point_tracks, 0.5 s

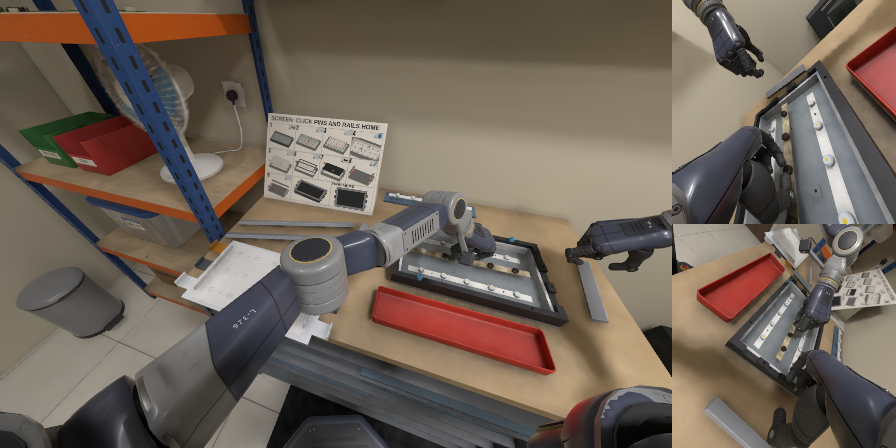R 569 95 497, 22 67 71, -91 -12 39, 25, tips 16 19 106, 16 75 108, 6 44 74, -10 40 66, -21 39 60. L 354 95 607, 10 60 80, -100 5 9, 2, tips 17 -33 107, 19 -58 108, 6 -44 65, -10 -42 58, -22 -41 52. Base. Camera 515, 0 -73 -68
0: (630.8, 230.8, 0.411)
1: (605.8, 267.7, 0.488)
2: (578.2, 263.8, 0.505)
3: (0.016, 0.019, 0.106)
4: (0.016, 0.075, 0.108)
5: (0.006, 0.044, 0.074)
6: (-0.010, 0.040, 0.066)
7: (-0.021, 0.039, 0.060)
10: (484.7, 233.3, 0.512)
11: (461.2, 258.3, 0.608)
12: (469.8, 258.0, 0.606)
13: (0.017, -0.033, 0.107)
14: (0.019, -0.058, 0.108)
15: (0.006, -0.044, 0.065)
16: (-0.010, -0.042, 0.058)
17: (-0.022, -0.041, 0.052)
base: (0.000, 0.000, 0.000)

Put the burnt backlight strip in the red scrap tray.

0: (630.9, 230.9, 0.411)
1: (605.8, 267.8, 0.488)
2: (578.3, 263.8, 0.505)
3: (0.016, 0.019, 0.107)
4: (0.016, 0.074, 0.108)
5: (0.005, 0.044, 0.074)
6: (-0.010, 0.040, 0.067)
10: (490.4, 226.5, 0.488)
11: (465.4, 253.6, 0.584)
12: (473.5, 253.4, 0.583)
13: (0.017, -0.035, 0.105)
14: (0.019, -0.054, 0.106)
16: (-0.011, -0.042, 0.058)
17: (-0.021, -0.041, 0.052)
